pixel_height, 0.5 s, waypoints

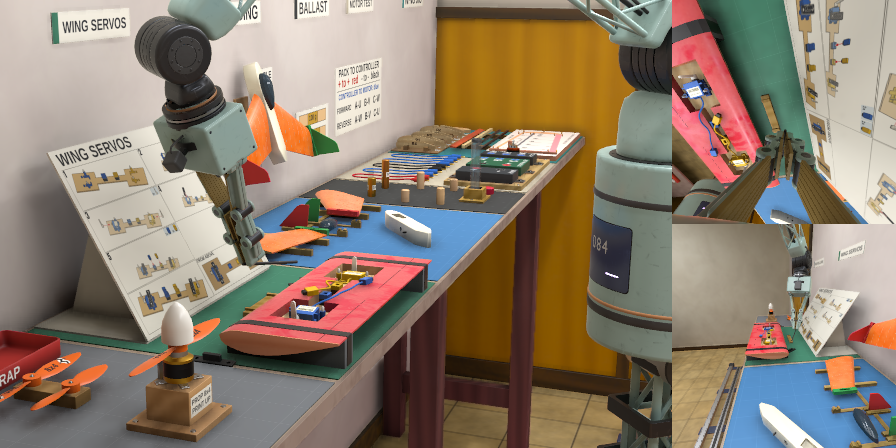R -134 417 1575, 27 92 29, -73 0 68, 3. Base. Camera 504, 0 23 97, 100 0 0

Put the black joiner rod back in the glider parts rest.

R247243094500500499497
